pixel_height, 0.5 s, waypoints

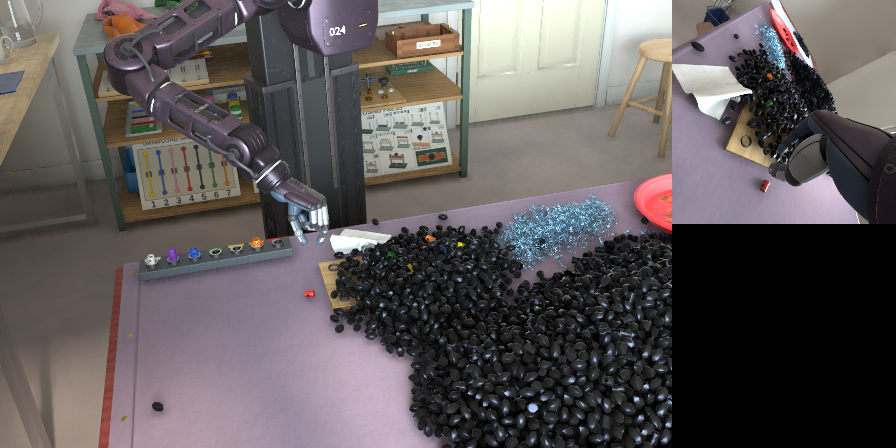R -85 648 1101, 4 97 -24, 99 -7 -13, 7, tips 13 25 104, 13 53 106, 5 37 62, -8 34 56, -18 33 50. Base. Camera 733, -3 49 87, 100 7 0

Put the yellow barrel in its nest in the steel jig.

R372242085490432502500t500500500i500500500m500500500r500500500l500500500 B500500500
